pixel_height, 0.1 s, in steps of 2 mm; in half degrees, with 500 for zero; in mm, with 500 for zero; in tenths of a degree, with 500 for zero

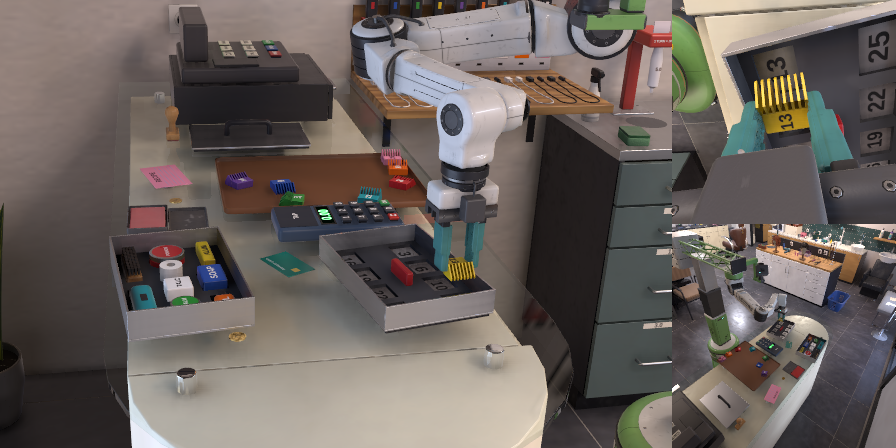R 200 581 1270, 0 100 1, -95 0 -32, 39. Base. Camera 1660, 1 38 92, 100 -3 0

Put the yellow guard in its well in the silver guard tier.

R459268533499494500496 B500500500
